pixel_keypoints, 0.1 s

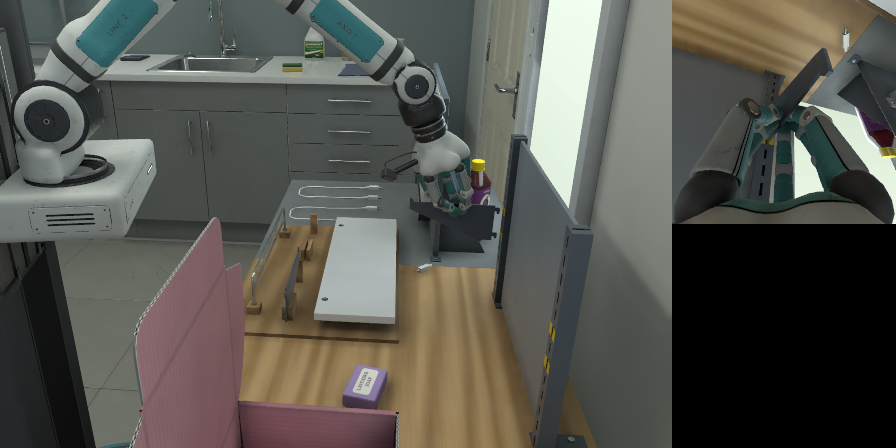R 226 -34 1150, 38 82 42, 59 -57 58, 2, tips 0 -13 145, 8 -3 147, 6 7 148, -3 5 149, -10 -6 146. Base. Camera 628, 0 -92 -40

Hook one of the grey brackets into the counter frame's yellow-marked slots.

R601388499616480494627462504t501517489i472509476m480474473r520472474l521517482
